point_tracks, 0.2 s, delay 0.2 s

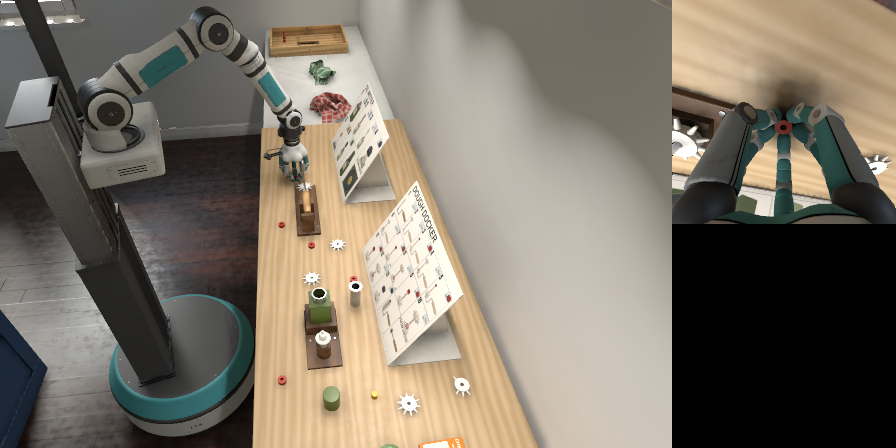R -157 -185 1767, 2 74 67, 48 -59 64, 22, tips 0 -19 146, 18 -6 147, 11 16 147, -11 15 147, -19 -6 147. Base. Camera 1059, -2 -74 -67
0: (291.7, 148.3, 1.686)
1: (291.2, 177.7, 1.753)
2: (297.0, 172.0, 1.780)
3: (0.000, -0.019, 0.146)
4: (0.018, -0.006, 0.147)
5: (0.011, 0.016, 0.147)
6: (-0.011, 0.015, 0.147)
7: (-0.019, -0.006, 0.147)
base: (0.000, 0.000, 0.000)

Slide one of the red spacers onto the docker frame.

0: (291.6, 148.5, 1.687)
1: (292.5, 176.5, 1.760)
2: (295.6, 173.5, 1.774)
3: (0.000, -0.011, 0.143)
4: (0.008, -0.003, 0.141)
5: (0.005, 0.006, 0.141)
6: (-0.004, 0.006, 0.141)
7: (-0.008, -0.002, 0.141)
